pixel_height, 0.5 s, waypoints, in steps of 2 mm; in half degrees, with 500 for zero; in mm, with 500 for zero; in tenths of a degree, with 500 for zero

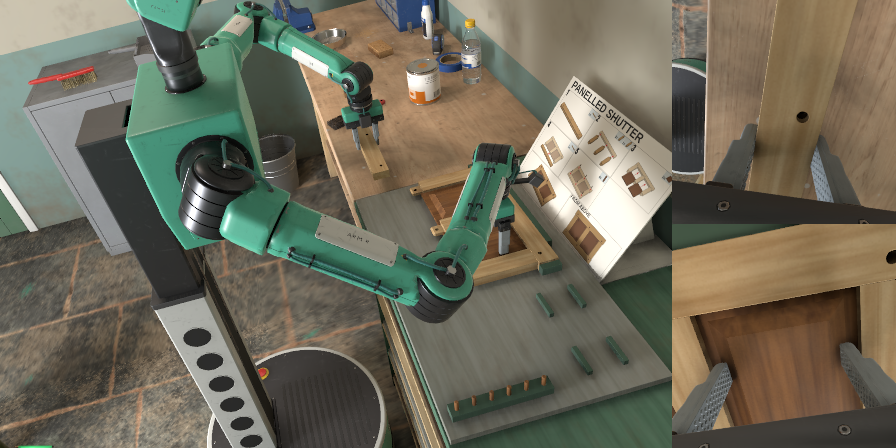R 205 940 1014, -1 100 -1, 20 0 -98, 94. L -72 917 1453, 0 100 0, 98 0 19, 45. Base. Camera 1870, -11 64 76, 98 18 0

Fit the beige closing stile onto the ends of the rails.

R497227487501500497449 L375156478500500500490 B500500500
